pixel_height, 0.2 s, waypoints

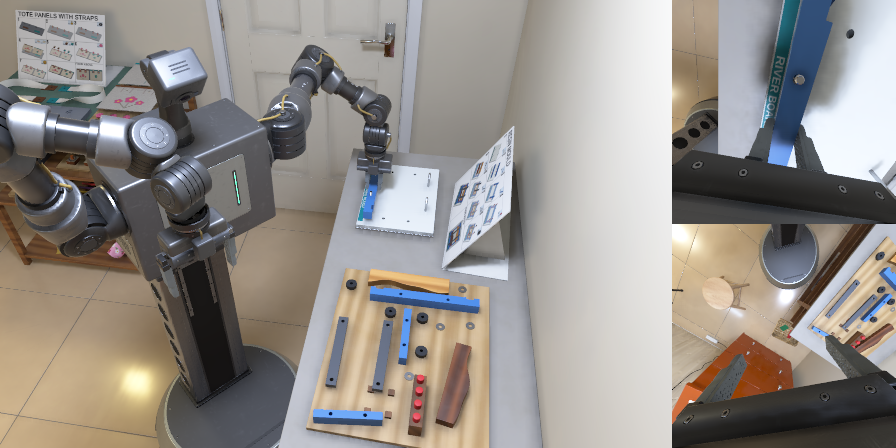R -254 787 731, 0 100 0, 77 0 63, 110. L 113 1228 1538, 0 100 0, 98 0 -18, 28. Base. Camera 1282, -1 67 74, 100 1 0

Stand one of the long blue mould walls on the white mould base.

R202273495500500500500 L373187043500500500488 B500500500
